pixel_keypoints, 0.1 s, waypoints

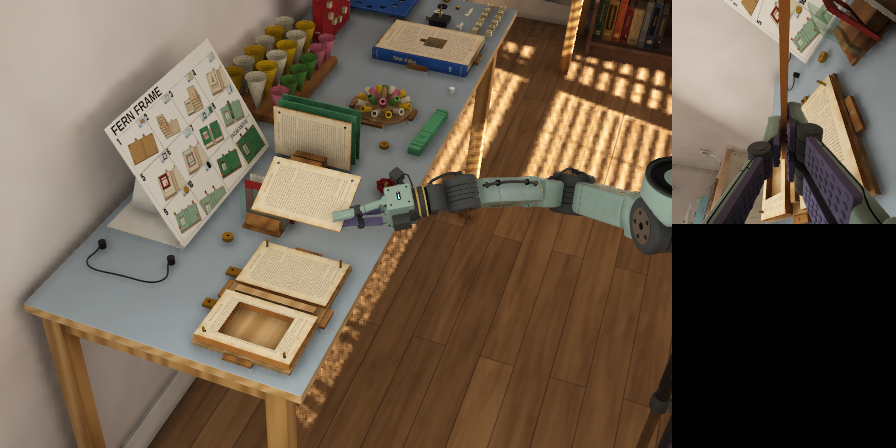R 11 -13 1758, -98 19 7, 15 45 88, 3. Base. Camera 1220, 1 -77 -63

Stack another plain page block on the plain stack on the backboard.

R557526486497531481497540476 B500500500
